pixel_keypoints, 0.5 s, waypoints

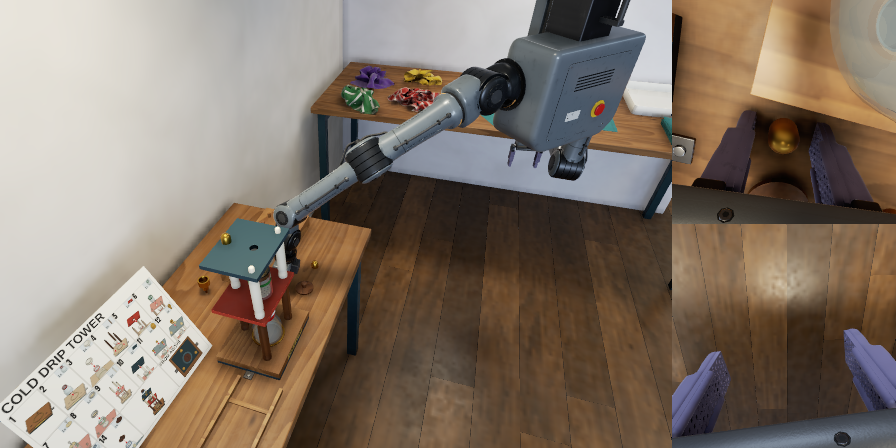R 796 -259 1876, 1 78 62, -99 -8 11, 94. L -169 193 1407, -12 76 64, 22 -61 76, 46. Base. Camera 1763, -1 -78 -62

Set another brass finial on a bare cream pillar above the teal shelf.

R691371500 L448549500448584490445593509 B500500500
